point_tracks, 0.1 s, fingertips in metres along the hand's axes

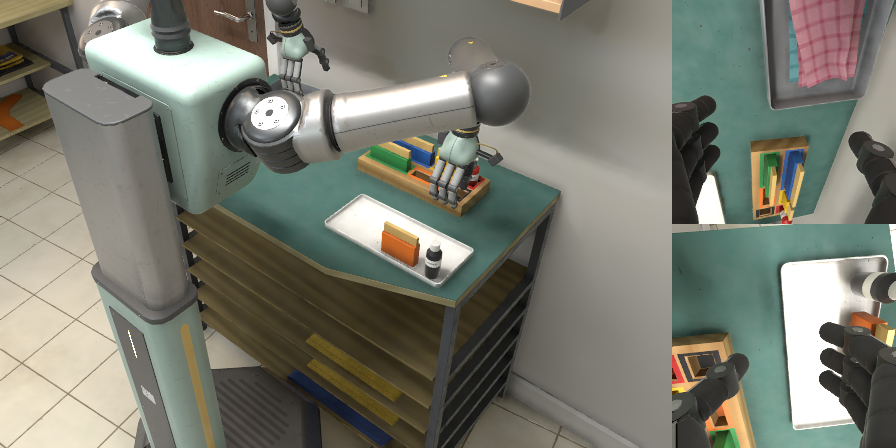R 263 -74 1449, -3 81 59, -64 44 -63, 59, tips 0 -39 145, 23 37 147, 0 38 146, -23 37 147. L -68 -381 1730, 27 68 69, 61 -67 42, 110, tips 0 65 145, 23 -62 147, 0 -63 146, -23 -63 147. Base. Camera 1016, -1 -77 -64
0: (461.6, 141.8, 1.378)
1: (463.1, 182.3, 1.474)
2: (444.2, 196.8, 1.424)
3 thumb: (0.000, -0.039, 0.145)
4 index: (0.023, 0.037, 0.147)
5 middle: (0.000, 0.038, 0.146)
6 ring: (-0.023, 0.037, 0.147)
10: (295.1, 39.3, 1.648)
11: (324.5, 64.7, 1.757)
12: (293.5, 93.1, 1.703)
13 thumb: (0.000, 0.065, 0.145)
14 index: (0.023, -0.062, 0.147)
15 middle: (0.000, -0.063, 0.146)
16 ring: (-0.023, -0.063, 0.147)
base: (0.000, 0.000, 0.000)

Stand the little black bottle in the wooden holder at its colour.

0: (455.9, 156.0, 1.341)
1: (457.6, 196.8, 1.437)
2: (437.6, 212.1, 1.387)
3 thumb: (0.000, -0.040, 0.145)
5 middle: (0.000, 0.039, 0.147)
10: (295.2, 39.3, 1.647)
11: (324.6, 64.7, 1.757)
12: (293.6, 93.2, 1.703)
14 index: (0.023, -0.063, 0.147)
16 ring: (-0.023, -0.062, 0.146)
